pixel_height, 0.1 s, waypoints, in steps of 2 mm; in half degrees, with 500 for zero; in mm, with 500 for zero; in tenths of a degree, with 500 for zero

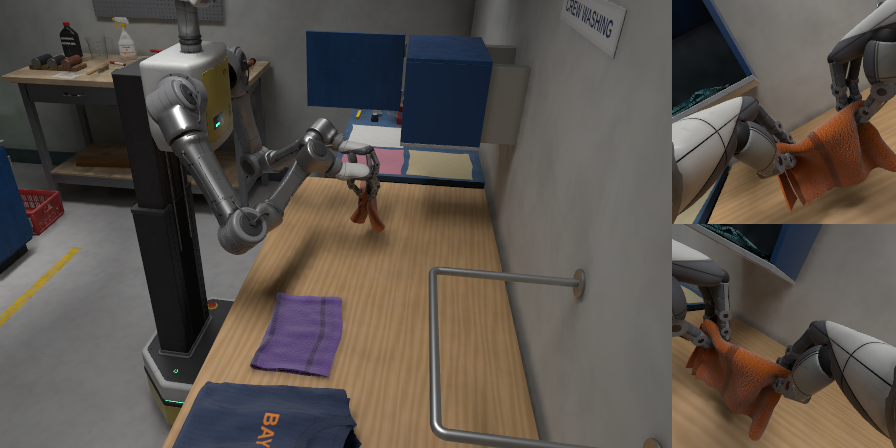R 107 761 1481, 33 93 18, 94 -33 -3, 8, tips 16 33 134, 26 54 136, 6 59 134, -11 55 133. L 123 760 1604, 40 87 -29, -86 46 21, 6, tips 16 -33 134, 27 -54 136, 2 -56 137, -11 -50 130. Base. Camera 1749, 0 51 86, 100 -1 0

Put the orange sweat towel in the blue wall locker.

R364191497500500499492t504536485i492478489m500493497r501493497 L367174497500500500494t505463485i493520490m504513492r500502499 B504499500
